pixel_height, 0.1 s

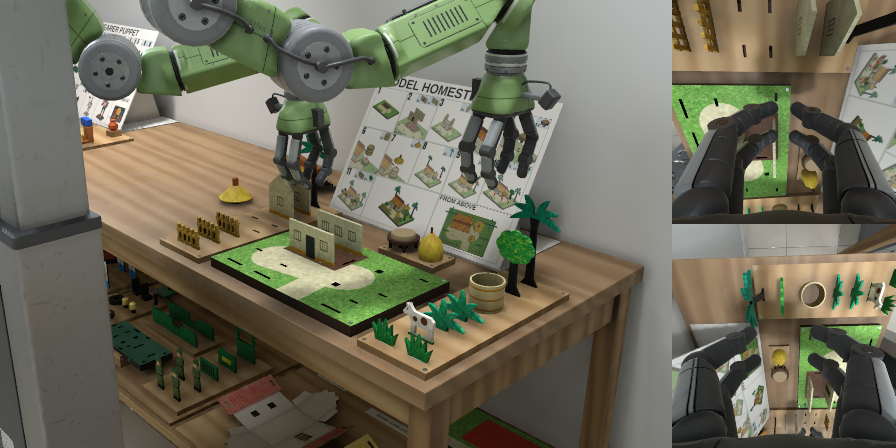R 243 347 1135, 0 100 0, -73 0 -69, 58, tips 18 -37 147, 18 36 147, -18 36 147, -18 -36 147. L -51 426 1354, 5 100 5, 73 -7 68, 13, tips 18 14 146, 18 -14 147, -18 -14 146, -18 14 146. Base. Camera 535, 0 35 93, 100 0 0

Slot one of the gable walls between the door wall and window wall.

R497171188500500500501t500500500i500500500m500500500r500500500 L294164119501500501501t500499500i500499500m500499500r500499500
